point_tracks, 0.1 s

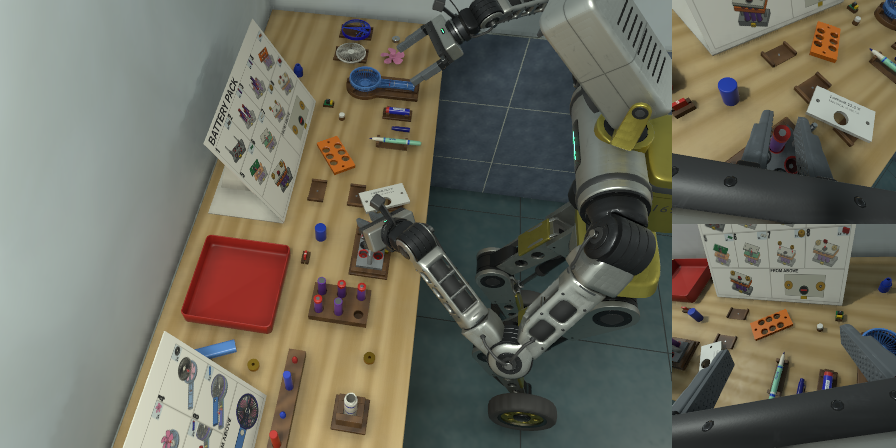R 177 -388 1466, -79 47 38, -21 -81 55, 110. L 71 -9 1370, -41 -21 89, 86 -42 29, 23. Base. Camera 1224, -1 -56 -83
0: (451.3, 32.9, 1.420)
1: (415.9, 80.5, 1.430)
2: (400.8, 44.8, 1.502)
10: (392.7, 231.1, 1.263)
11: (374.6, 215.2, 1.376)
12: (358.5, 223.2, 1.364)
base: (0.000, 0.000, 0.000)

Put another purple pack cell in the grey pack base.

0: (451.3, 32.8, 1.420)
1: (415.9, 80.4, 1.430)
2: (400.8, 44.8, 1.502)
10: (391.9, 235.0, 1.232)
11: (368.9, 220.3, 1.343)
12: (353.8, 230.2, 1.329)
